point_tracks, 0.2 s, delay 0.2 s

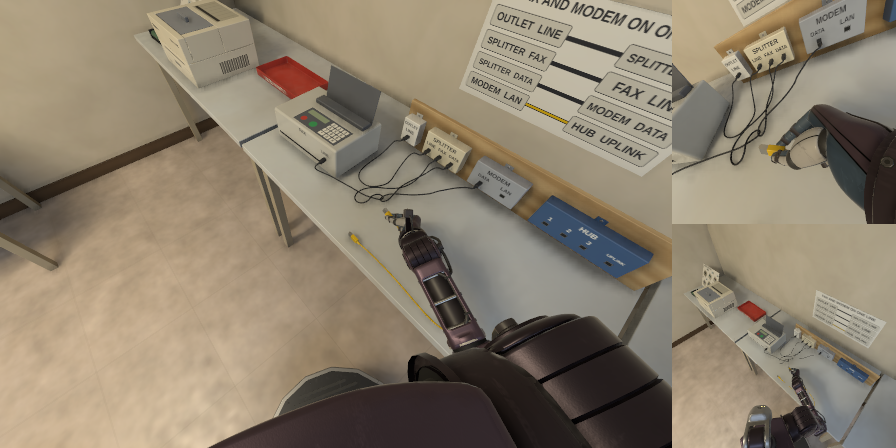R 150 -19 731, -58 -26 77, 81 -24 53, 0, tips 12 31 105, 13 49 106, 5 38 53, -8 36 47, -18 35 43. Base. Head -19 55. Camera 655, 0 -57 -82
0: (428.0, 228.5, 0.638)
1: (387.9, 217.0, 0.725)
2: (393.1, 215.3, 0.736)
3: (0.012, 0.031, 0.105)
4: (0.013, 0.049, 0.106)
5: (0.005, 0.038, 0.053)
6: (-0.008, 0.036, 0.047)
7: (-0.018, 0.035, 0.043)
base: (0.000, 0.000, 0.000)
head: (-0.327, 0.964)

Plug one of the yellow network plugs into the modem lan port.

0: (447.3, 234.5, 0.640)
1: (407.8, 213.2, 0.720)
2: (412.5, 213.5, 0.733)
3: (0.014, 0.043, 0.101)
4: (0.015, 0.037, 0.102)
